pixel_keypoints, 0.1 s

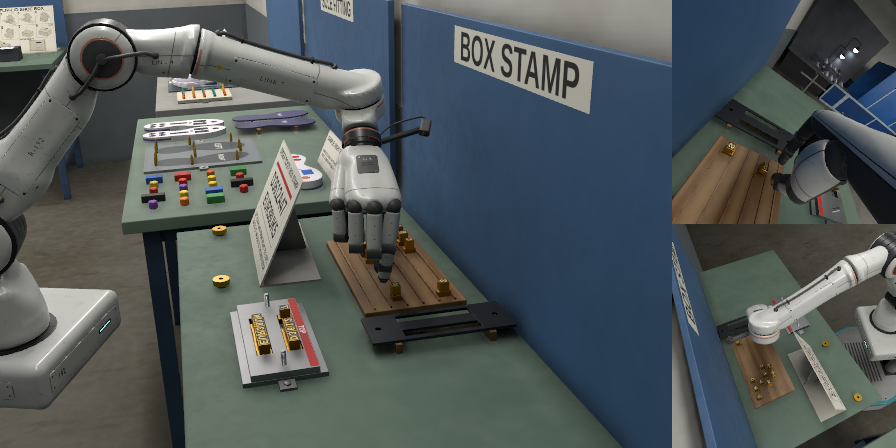R 74 68 1208, 3 96 27, 5 27 -96, 6, tips 21 47 177, 22 86 178, 9 62 106, -14 57 94, -30 55 84. Base. Camera 563, -4 -94 -35

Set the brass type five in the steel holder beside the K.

R547453503548556503550563507t500500500i500501500m500500500r500500500l500500500 B500500500
